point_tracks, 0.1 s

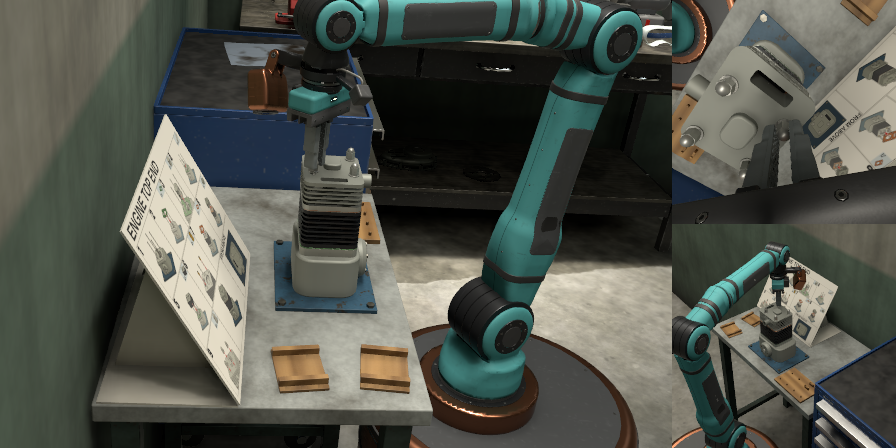R -34 -104 1281, -10 89 45, -54 34 -77, 12. Camera 728, 9 -89 -45
0: (320.6, 85.9, 1.227)
1: (319.3, 155.3, 1.294)
2: (308.2, 160.7, 1.269)

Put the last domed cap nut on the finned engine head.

0: (320.8, 87.3, 1.227)
1: (320.0, 158.7, 1.286)
2: (308.5, 159.7, 1.278)
